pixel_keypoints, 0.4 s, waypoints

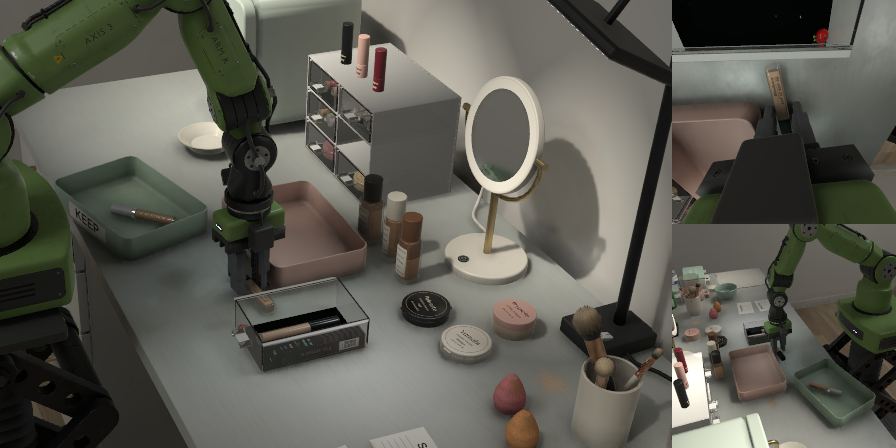R -130 84 1660, -5 85 52, -83 25 -49, 25. Camera 968, 5 -85 -52

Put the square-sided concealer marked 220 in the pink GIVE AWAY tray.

R414485501418585498407590505
